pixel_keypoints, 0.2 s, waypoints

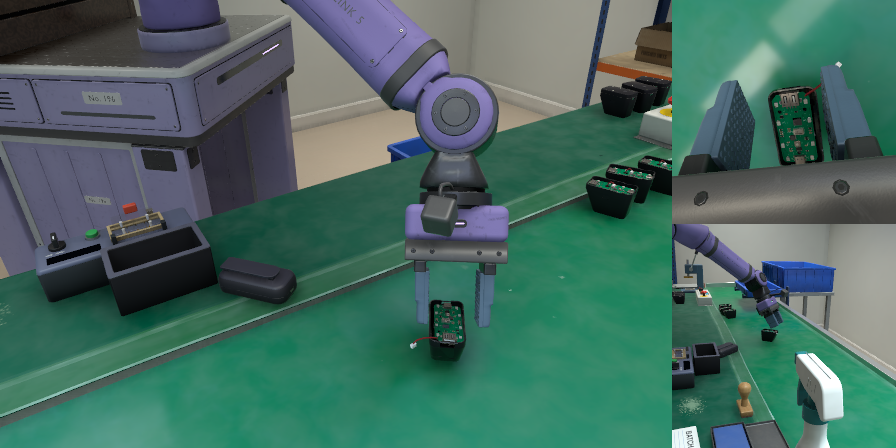R 115 85 514, -2 100 2, -99 -3 16, 46. Camera 413, -5 -86 -51

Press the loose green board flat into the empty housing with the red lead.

R618447499
